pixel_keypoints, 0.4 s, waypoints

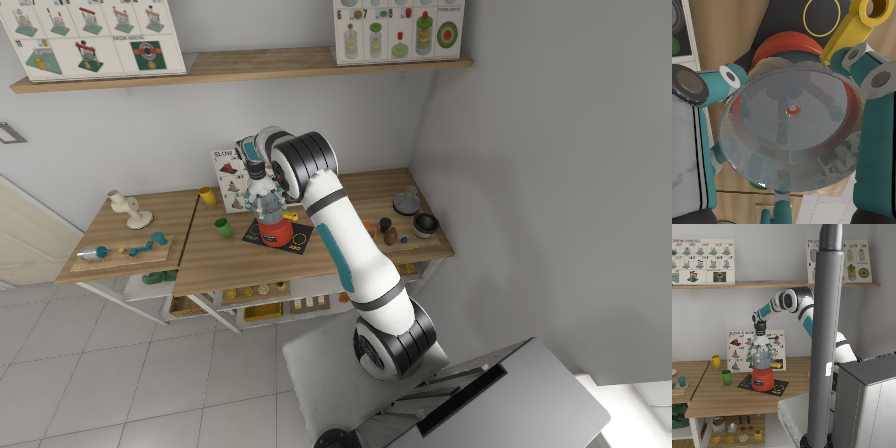R -276 -82 935, 0 62 78, -64 60 -48, 117, tips 0 -62 147, 69 -25 147, 44 60 147, -39 50 147, -53 -18 146. Base. Camera 1647, 0 -62 -78

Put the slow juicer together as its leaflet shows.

R424438508443459503420484511t500516499i466517498m478470499r524476494l526512493
